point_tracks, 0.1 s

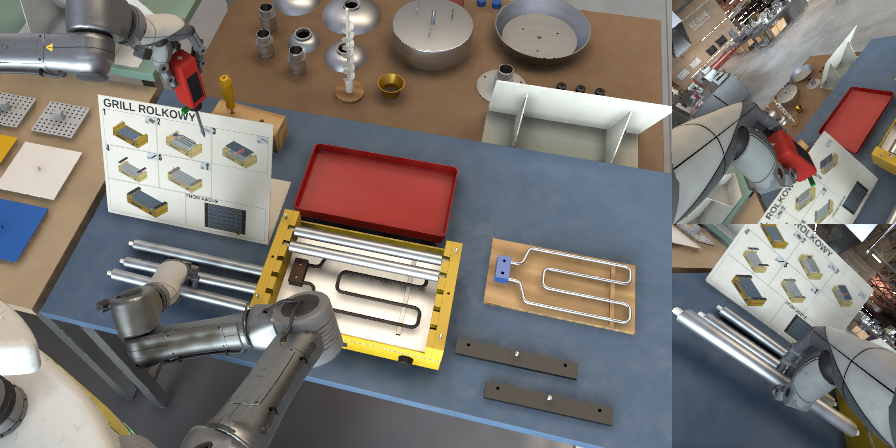R -345 145 1389, 8 41 91, 24 -89 38, 19, tips 16 34 134, 24 69 135, 7 69 135, -11 68 131. L -281 -280 1165, 4 54 84, -61 68 -41, 36, tips 14 -24 134, 25 -75 135, 7 -76 135, -11 -47 60. Base. Camera 1280, -4 -54 -84
0: (161.1, 270.3, 1.280)
1: (176.2, 297.0, 1.382)
2: (182.1, 280.6, 1.396)
3: (0.016, 0.034, 0.134)
4: (0.024, 0.069, 0.135)
5: (0.007, 0.069, 0.135)
6: (-0.011, 0.068, 0.131)
10: (166.0, 19.4, 1.064)
11: (172.7, 80.9, 1.154)
12: (193.9, 63.3, 1.177)
13: (0.014, -0.024, 0.134)
14: (0.025, -0.075, 0.135)
15: (0.007, -0.076, 0.135)
16: (-0.011, -0.047, 0.060)
base: (0.000, 0.000, 0.000)

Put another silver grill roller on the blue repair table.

0: (162.3, 273.7, 1.289)
1: (178.4, 296.9, 1.394)
2: (182.0, 286.8, 1.403)
3: (0.017, 0.063, 0.122)
4: (0.023, 0.051, 0.129)
5: (0.006, 0.061, 0.132)
6: (-0.011, 0.063, 0.130)
10: (165.7, 19.0, 1.063)
11: (175.3, 78.1, 1.156)
12: (190.8, 65.3, 1.173)
13: (0.019, -0.061, 0.121)
14: (0.023, -0.058, 0.130)
15: (0.006, -0.057, 0.127)
16: (-0.011, -0.046, 0.060)
